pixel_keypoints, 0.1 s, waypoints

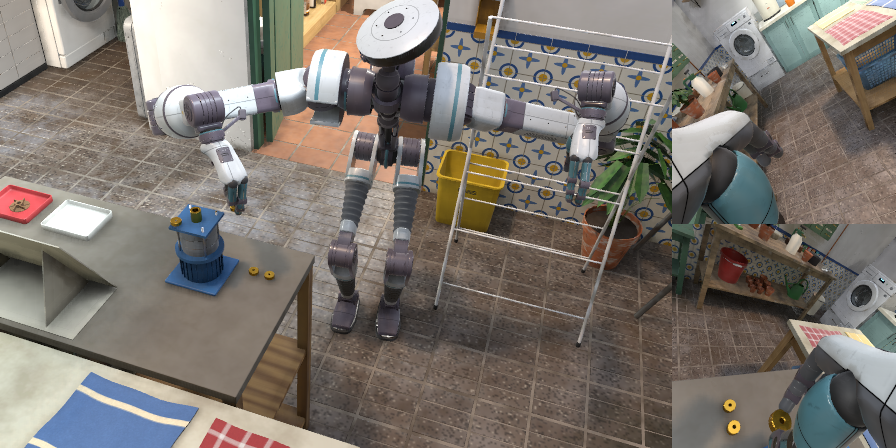R -260 -51 1705, -4 78 62, 47 56 -68, 10, tips 21 37 153, 23 80 154, 9 56 79. L 623 -114 1766, -4 78 63, 17 -61 77, 119, tips 21 14 152, 30 -130 154, 6 -130 154. Base. Camera 1253, 4 -78 -63

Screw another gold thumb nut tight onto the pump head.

R382398483383455481387461486t501512497i502487497m500500500 L744377500 B500500500
